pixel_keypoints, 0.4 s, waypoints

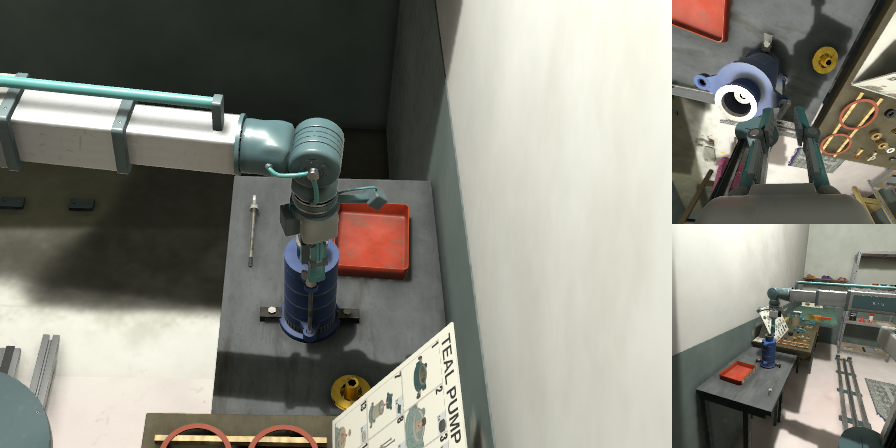R -36 60 1409, -4 68 74, 32 71 -63, 26. Base. Camera 1252, 4 -68 -73

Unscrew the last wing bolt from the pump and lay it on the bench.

R478488509474551509476585508
